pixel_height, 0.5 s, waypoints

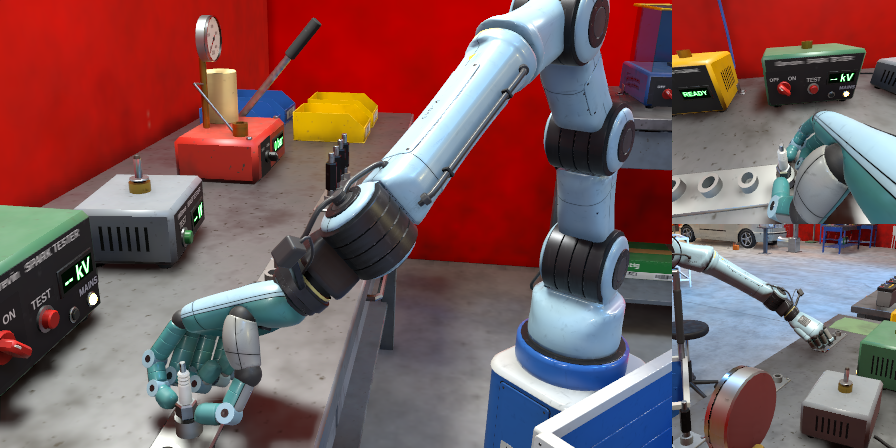R -149 411 544, -30 80 -51, -86 0 50, 14, tips 20 33 128, 20 79 129, 8 52 88, -12 49 76, -25 45 69. Camera 434, 0 35 94, 100 0 0

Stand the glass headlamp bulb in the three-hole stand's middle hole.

R186346086502499499499t500500500i500500500m500500499r500499503l500501502
